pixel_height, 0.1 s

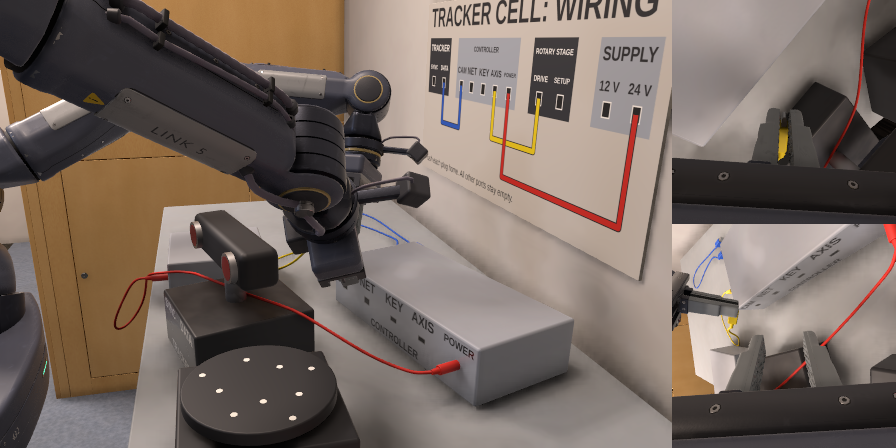R 11 242 624, 17 67 73, 17 71 -69, 34. L 18 285 802, -14 90 -42, -32 -44 -84, 8. Base. Camera 415, 0 30 95, 100 0 0

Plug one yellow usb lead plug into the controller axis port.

R344259172500500500500 L357254137481465502492 B500500500
